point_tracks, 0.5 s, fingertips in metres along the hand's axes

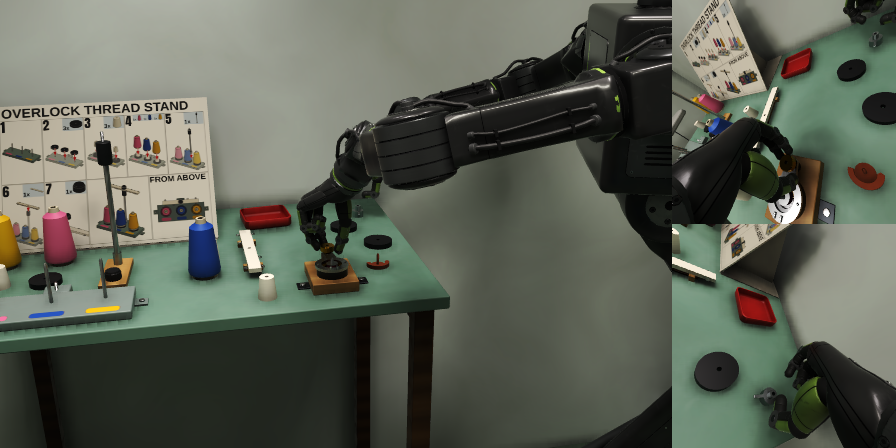R 44 -58 1589, -7 93 37, -91 -21 36, 15, tips 17 26 106, 17 68 108, 6 43 74, -10 40 66, -21 39 60. L -12 35 1284, 3 94 34, 77 20 -60, 26, tips 15 -26 124, 24 -67 126, 6 -68 126, -10 -40 64, -21 -40 58. Base. Camera 1332, -1 -94 -34
0: (359.5, 143.8, 1.544)
1: (362.4, 198.1, 1.583)
2: (347.7, 194.9, 1.596)
3 thumb: (0.017, 0.026, 0.106)
4 index: (0.017, 0.068, 0.108)
5 middle: (0.006, 0.043, 0.074)
6 ring: (-0.010, 0.040, 0.066)
7 little: (-0.021, 0.039, 0.060)
10: (325.8, 177.8, 1.243)
11: (338.2, 245.4, 1.270)
12: (318.2, 239.9, 1.298)
13 thumb: (0.015, -0.026, 0.124)
14 index: (0.024, -0.067, 0.126)
15 middle: (0.006, -0.068, 0.126)
16 ring: (-0.010, -0.040, 0.064)
17 little: (-0.021, -0.040, 0.058)
base: (0.000, 0.000, 0.000)

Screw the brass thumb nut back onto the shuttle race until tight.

0: (359.5, 143.8, 1.545)
1: (362.4, 198.2, 1.583)
2: (347.7, 194.9, 1.596)
3 thumb: (0.017, 0.026, 0.107)
10: (325.6, 177.0, 1.245)
11: (338.3, 239.4, 1.296)
12: (315.3, 243.9, 1.278)
15 middle: (0.007, -0.067, 0.125)
16 ring: (-0.010, -0.040, 0.065)
17 little: (-0.021, -0.039, 0.059)
